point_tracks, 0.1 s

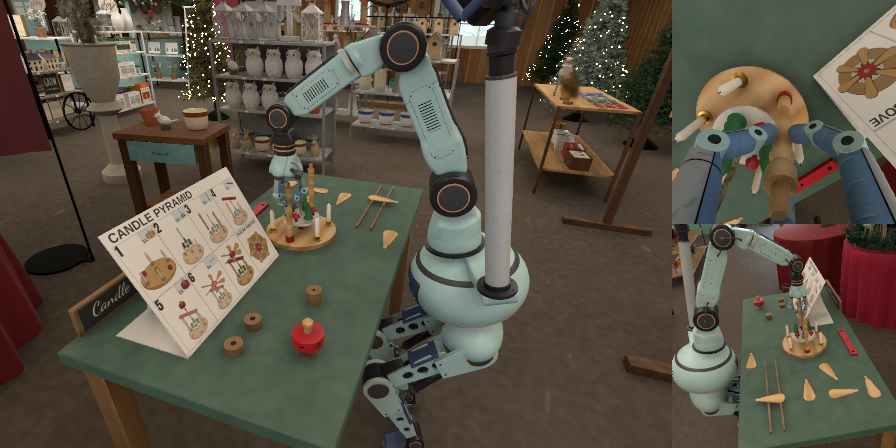R -142 -66 1112, 0 88 47, -100 -1 1, 12, tips 0 -15 144, 11 6 143, -11 6 143. Base. Camera 624, 2 -88 -47
0: (284.7, 162.2, 1.055)
1: (292.4, 201.0, 1.111)
2: (281.8, 200.9, 1.112)
3: (0.000, -0.015, 0.144)
4: (0.011, 0.006, 0.143)
5: (-0.011, 0.006, 0.143)
base: (0.000, 0.000, 0.000)

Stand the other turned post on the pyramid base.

0: (284.8, 162.9, 1.056)
1: (290.5, 201.6, 1.112)
2: (283.8, 201.5, 1.113)
3: (0.000, -0.012, 0.142)
4: (0.007, 0.004, 0.141)
5: (-0.008, 0.004, 0.141)
